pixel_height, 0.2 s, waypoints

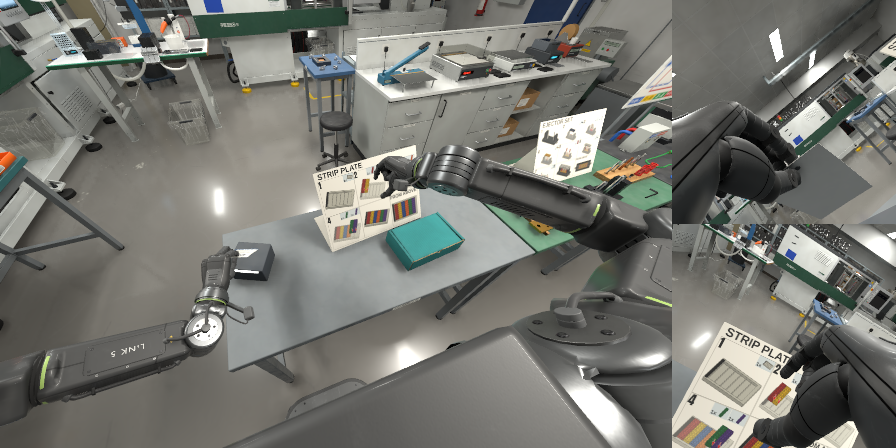R 111 370 435, -30 93 20, -25 -28 93, 28, tips 13 11 105, 13 67 105, 5 36 63, -8 34 55, -18 32 50. L -270 513 313, -8 63 78, 6 78 -62, 0, tips 12 -34 104, 19 -44 105, 5 -45 105, -9 -36 47, -18 -35 43. Base. Head -19 50. Camera 728, 0 77 64, 100 0 0

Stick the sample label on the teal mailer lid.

R379184358500500500499i500500500m500500500r500500500l500500500 L244258211507487500500t500496499i500503499m500503498r500500500l500500500 E500500
